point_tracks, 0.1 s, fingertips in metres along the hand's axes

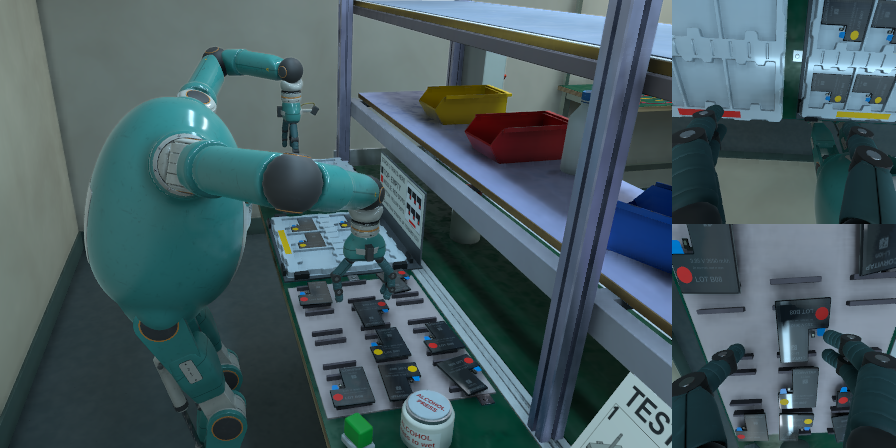R 59 151 1247, -1 91 41, 97 -8 21, 87, tips 0 -53 145, 12 51 147, -12 51 146. L -134 -226 1735, -2 91 42, 23 41 -88, 126, tips 0 75 145, 12 -74 147, -12 -74 147. Base. Camera 709, 1 -91 -40
0: (363.5, 242.8, 1.198)
1: (338.1, 294.9, 1.236)
2: (385.3, 289.6, 1.258)
3 thumb: (0.000, -0.053, 0.145)
4 index: (0.012, 0.051, 0.147)
5 middle: (-0.012, 0.051, 0.146)
10: (290.3, 109.1, 1.685)
11: (294.9, 155.7, 1.670)
12: (287.2, 141.6, 1.799)
13 thumb: (0.000, 0.075, 0.145)
14 index: (0.012, -0.074, 0.147)
15 middle: (-0.012, -0.074, 0.147)
base: (0.000, 0.000, 0.000)

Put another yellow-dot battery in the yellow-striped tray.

0: (375.8, 255.4, 1.143)
1: (348.8, 309.8, 1.181)
2: (398.2, 303.8, 1.203)
10: (290.3, 109.2, 1.685)
11: (295.0, 155.8, 1.670)
12: (287.2, 141.6, 1.800)
13 thumb: (0.000, 0.075, 0.146)
14 index: (0.012, -0.073, 0.147)
15 middle: (-0.012, -0.073, 0.147)
